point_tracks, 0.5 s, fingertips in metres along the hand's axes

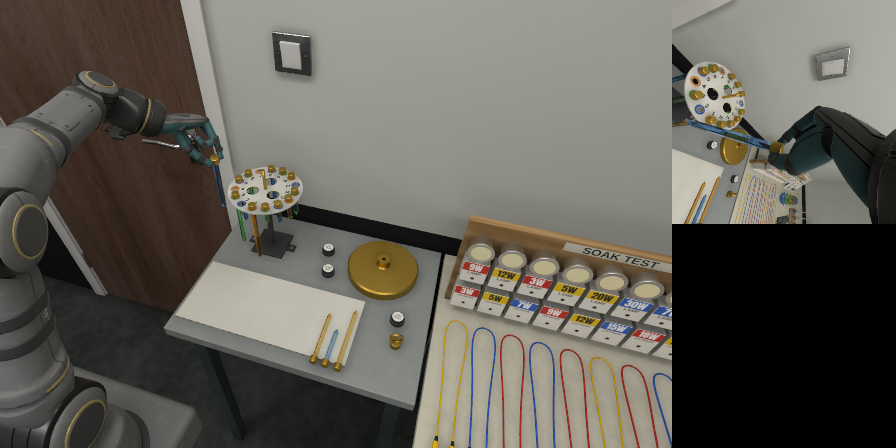R -233 -126 792, 48 76 45, 61 -65 45, 3, tips 13 27 104, 13 52 105, 5 34 54. Base. Camera 847, 1 -72 -69
0: (171.6, 101.3, 0.738)
1: (208.4, 160.6, 0.787)
2: (217.3, 153.6, 0.797)
3 thumb: (0.013, 0.027, 0.104)
4 index: (0.013, 0.052, 0.105)
5 middle: (0.005, 0.034, 0.054)
base: (0.000, 0.000, 0.000)

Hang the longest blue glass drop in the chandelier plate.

0: (180.6, 85.6, 0.823)
1: (222.6, 133.3, 0.844)
2: (228.4, 128.5, 0.857)
3 thumb: (0.015, 0.039, 0.100)
4 index: (0.015, 0.040, 0.101)
5 middle: (0.004, 0.034, 0.054)
